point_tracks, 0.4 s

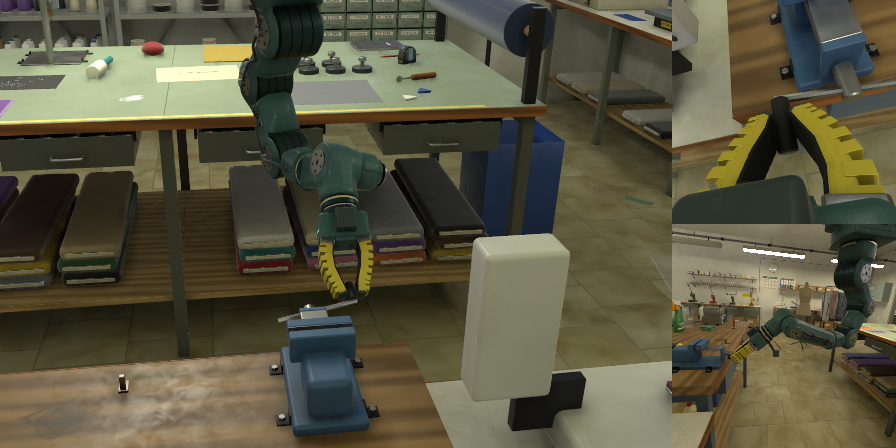R 24 110 1197, 11 90 -43, -99 5 -16, 13. Base. Camera 656, 1 -91 -41
0: (341.1, 224.2, 1.248)
1: (360.5, 292.5, 1.200)
2: (339.8, 293.9, 1.194)
base: (0.000, 0.000, 0.000)

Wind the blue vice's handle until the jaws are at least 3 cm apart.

0: (313.5, 267.8, 1.271)
1: (328.4, 336.9, 1.223)
2: (313.8, 338.0, 1.219)
